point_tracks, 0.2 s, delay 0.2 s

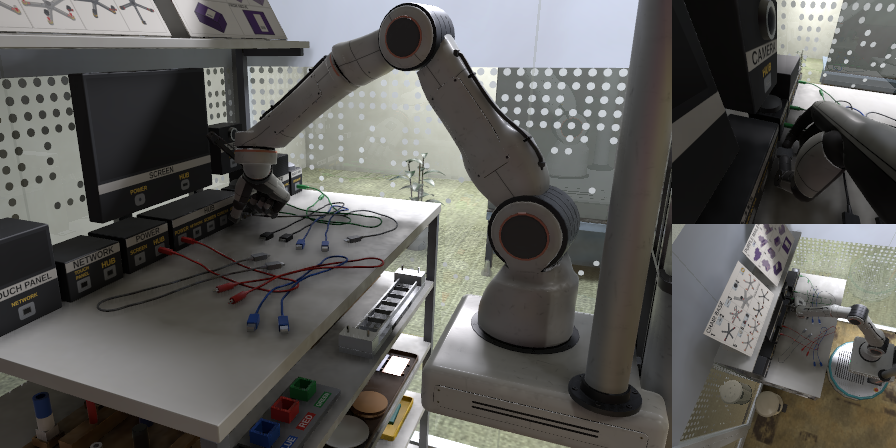R -238 -14 1387, -45 75 49, 45 -27 85, 1, tips 21 52 153, 25 85 157, 9 64 89, -14 61 80, -32 59 72. Base. Camera 415, -1 -95 -30
0: (258.7, 179.9, 1.328)
1: (237.6, 218.6, 1.378)
2: (242.6, 216.4, 1.395)
3: (0.021, 0.052, 0.153)
4: (0.025, 0.085, 0.157)
5: (0.009, 0.064, 0.089)
6: (-0.014, 0.061, 0.080)
7: (-0.032, 0.059, 0.072)
base: (0.000, 0.000, 0.000)

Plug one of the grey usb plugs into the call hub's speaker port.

0: (258.2, 181.5, 1.328)
1: (235.6, 218.8, 1.379)
2: (240.4, 216.7, 1.396)
3: (0.028, 0.078, 0.139)
4: (0.031, 0.057, 0.139)
6: (-0.014, 0.062, 0.079)
7: (-0.031, 0.059, 0.072)
